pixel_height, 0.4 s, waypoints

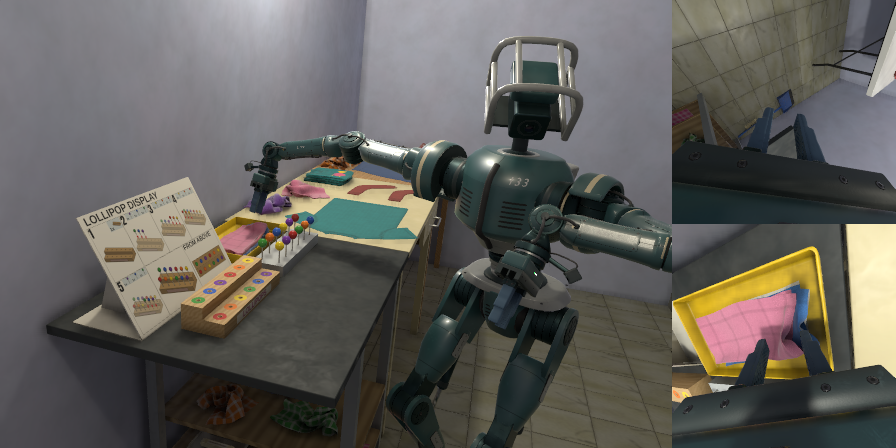R -239 568 1746, -23 94 -25, 29 32 90, 42. L 341 478 889, -42 82 -39, -59 -57 -56, 28. Base. Camera 659, 2 33 94, 100 -7 0

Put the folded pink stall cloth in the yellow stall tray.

R255203114519499494500 L498318182500500500500 B500500500
